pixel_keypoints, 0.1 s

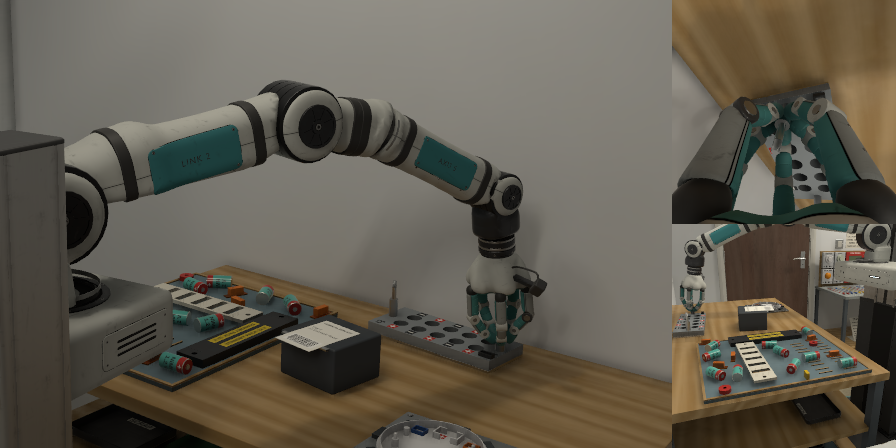R 275 185 1660, 9 94 34, -92 -5 39, 10, tips 0 -14 146, 13 -4 146, 7 10 146, -8 10 146, -13 -4 147. Base. Camera 644, 4 -97 -26

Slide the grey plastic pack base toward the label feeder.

R657566496666666497654664494t500517490i479507485m487483486r514481484l524508483 B500500500
